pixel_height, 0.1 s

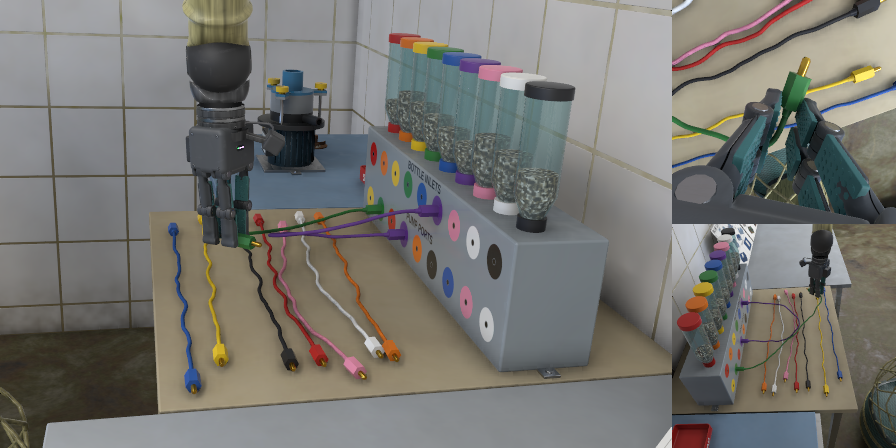R -132 369 1045, 5 100 -3, -43 0 -90, 16. Base. Camera 503, 2 32 95, 100 -5 0

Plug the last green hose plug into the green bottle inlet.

R202216139500487501491 B500500500
